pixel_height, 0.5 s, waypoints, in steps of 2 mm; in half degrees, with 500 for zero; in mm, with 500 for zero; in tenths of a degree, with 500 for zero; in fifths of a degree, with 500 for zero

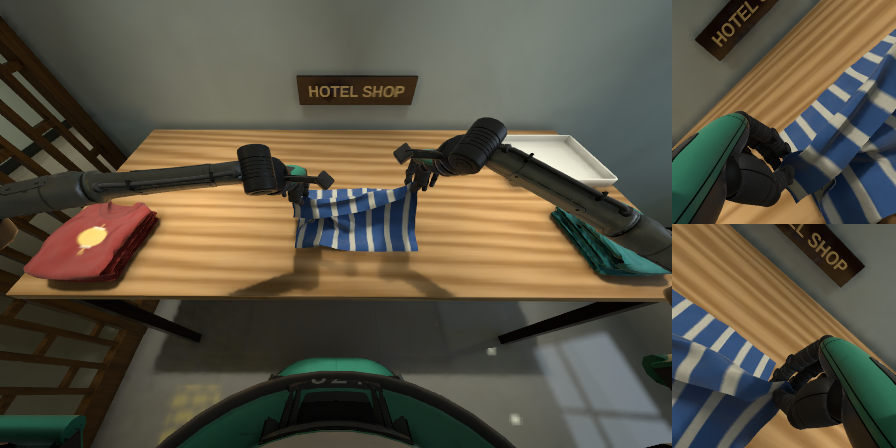R 192 391 403, 0 100 3, -2 -3 100, 0, tips 17 47 121, 26 57 126, 4 54 126, -13 49 122, -27 50 110. L -89 418 382, 1 100 4, -14 4 -99, 0, tips 17 -47 121, 22 -60 125, 4 -60 125, -12 -55 122, -28 -57 109. Base. Head 0 48. Camera 1326, 0 80 60, 100 0 0

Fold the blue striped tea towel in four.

R406187447501500500500t502522488i494481492m501491495r500500500l500500500 L303199439500497500500t502482491i498516494m500507497r500500500l501500500 B500500500
